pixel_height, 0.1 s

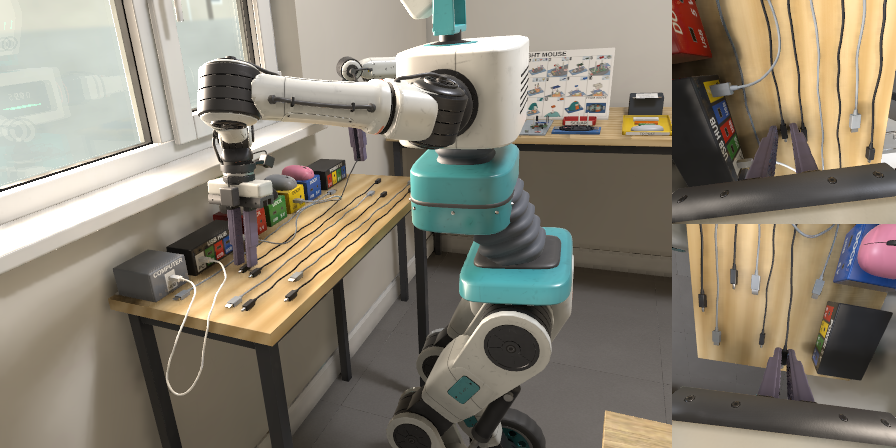R 39 388 1576, 6 99 11, -90 0 43, 10. L -228 448 1016, -6 99 -11, 89 0 -45, 22. Base. Camera 471, -3 36 93, 100 9 0

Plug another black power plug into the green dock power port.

R359155083500500500490 L245262015500500500500 B500500500
